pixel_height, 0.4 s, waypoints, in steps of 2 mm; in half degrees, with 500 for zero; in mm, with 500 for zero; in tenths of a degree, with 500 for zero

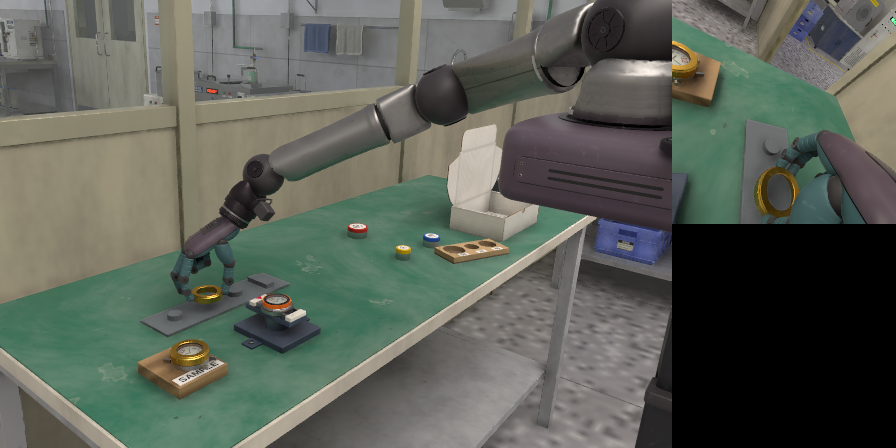R -220 463 1001, 1 100 0, -92 0 -39, 49, tips 16 14 124, 24 78 125, 6 79 125, -10 42 56, -22 42 51. Base. Camera 1303, 1 31 95, 100 -4 0

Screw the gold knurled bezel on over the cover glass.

R222273441500442501485t503530493i498485497m500485496r500500500l501499500 B500500500
